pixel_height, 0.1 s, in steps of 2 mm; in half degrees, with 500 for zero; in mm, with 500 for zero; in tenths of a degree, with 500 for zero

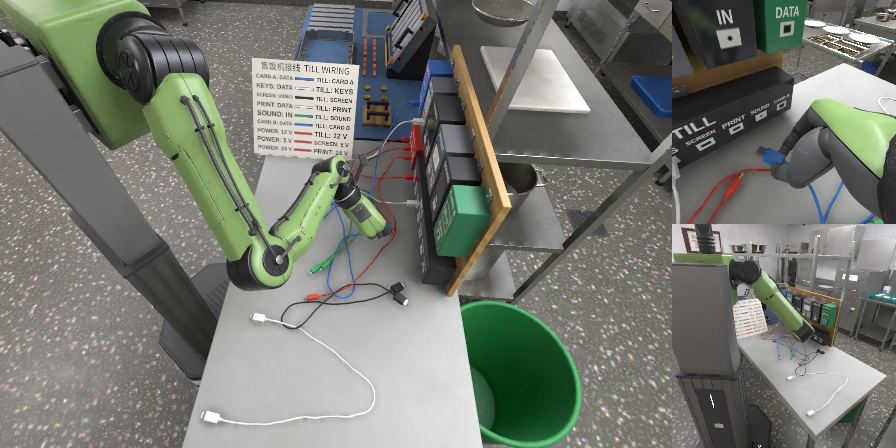R 136 723 539, 37 88 30, 50 9 -86, 4, tips 16 33 124, 16 60 125, 7 45 63, -11 43 55. Base. Camera 1628, 2 79 61, 100 -2 0

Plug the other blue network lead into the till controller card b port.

R383236452499517498496t501510497i502489497m500500500r500500500 B500500500
